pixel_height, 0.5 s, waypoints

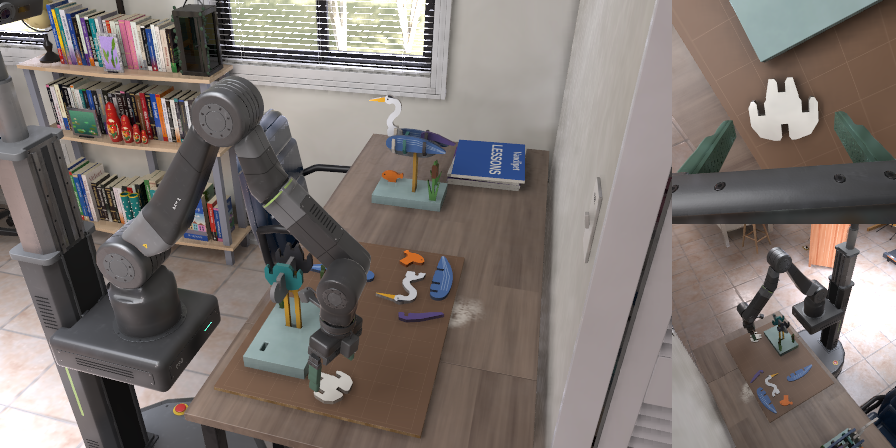R -32 886 896, -10 99 9, 63 0 78, 100. Base. Camera 952, -1 52 86, 100 3 0

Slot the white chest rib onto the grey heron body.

R332383023501500501500
